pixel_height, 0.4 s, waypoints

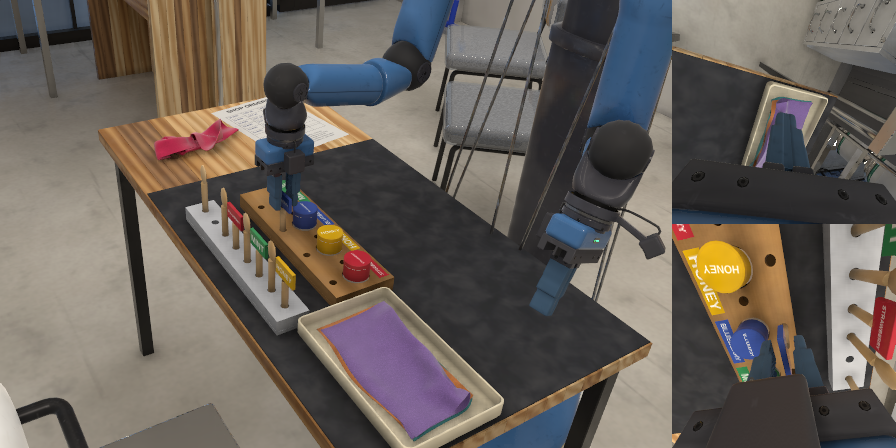R -58 692 1108, -1 100 0, -85 -1 -53, 24. L 314 602 731, -30 91 -28, -68 -41 -61, 0. Base. Camera 790, 3 56 83, 100 -6 0

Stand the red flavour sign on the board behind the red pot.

R281184129501500499500 L543302188 B500500500
